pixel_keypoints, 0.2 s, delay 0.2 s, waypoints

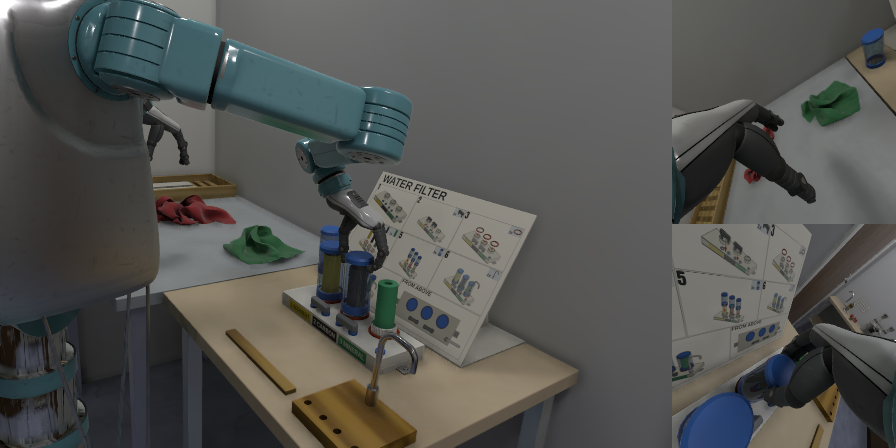R 47 70 994, -7 96 28, 83 21 -51, 47, tips 13 14 124, 21 76 125, 4 76 125. L -411 -148 1251, -7 96 28, -55 19 -81, 96, tips 15 12 123, 21 -106 124, 4 -106 125. Base. Camera 480, 7 -96 -28

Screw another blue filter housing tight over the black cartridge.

R529463500508547501540561498t500497500i500503500m500503500 L329331500 B500500500
